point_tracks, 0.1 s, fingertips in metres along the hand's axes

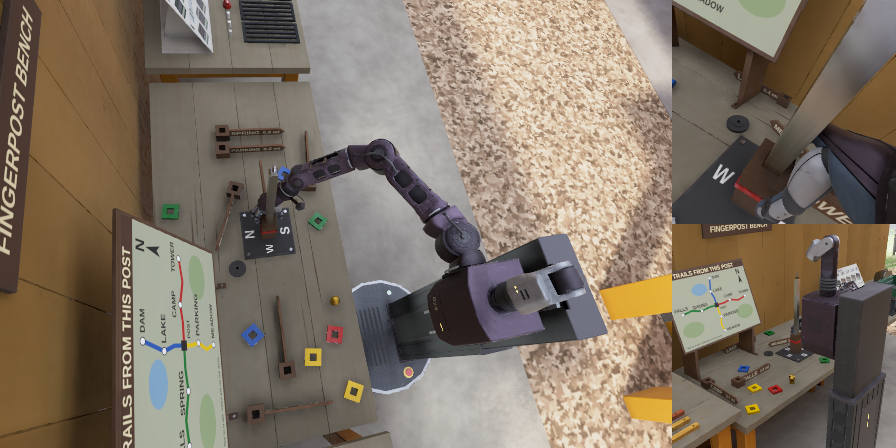R -227 -20 1256, -14 58 80, -97 10 -24, 64, tips 13 1 104, 20 77 106, 5 78 105, -8 34 55, -18 33 50. Base. Camera 1303, 20 -36 -91
0: (267.1, 194.0, 1.160)
1: (279.9, 215.9, 1.266)
2: (254.6, 218.3, 1.246)
3 thumb: (0.013, 0.001, 0.104)
4 index: (0.020, 0.077, 0.106)
5 middle: (0.005, 0.078, 0.105)
6 ring: (-0.008, 0.034, 0.055)
7 little: (-0.018, 0.033, 0.050)
base: (0.000, 0.000, 0.000)

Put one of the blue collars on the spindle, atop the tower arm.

0: (266.8, 191.1, 1.156)
1: (280.0, 213.2, 1.263)
2: (254.0, 215.7, 1.242)
3 thumb: (0.013, 0.000, 0.104)
4 index: (0.020, 0.078, 0.106)
